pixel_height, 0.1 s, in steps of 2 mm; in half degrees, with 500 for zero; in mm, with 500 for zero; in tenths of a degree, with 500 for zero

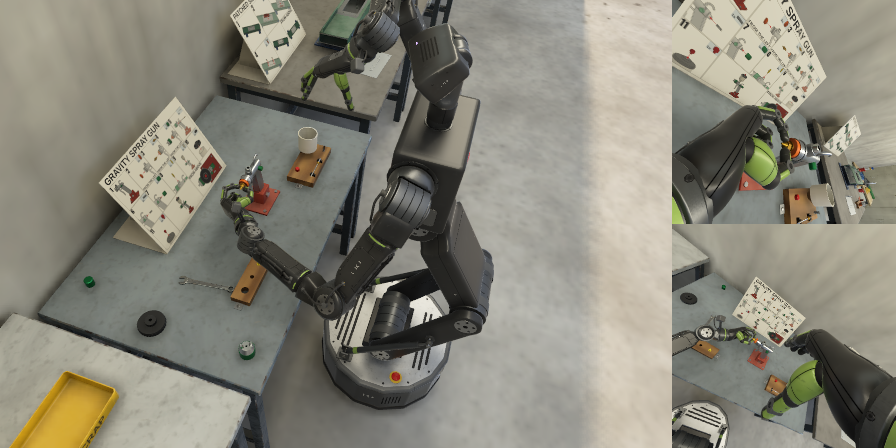R 23 744 1007, 0 100 0, -95 0 31, 96, tips 15 -12 123, 21 106 124, 4 106 125, -13 107 122, -28 104 102. L -221 1113 1057, 27 1 96, 93 -26 -26, 2, tips 17 -34 106, 24 -57 107, 7 -45 63, -10 -42 56, -22 -42 51. Base. Camera 2042, 4 77 64, 100 -6 0

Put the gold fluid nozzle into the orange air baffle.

R327099649500500500500 L243184465494500480501t500502500i494498500m500501501r500500500l500500500 B500500500
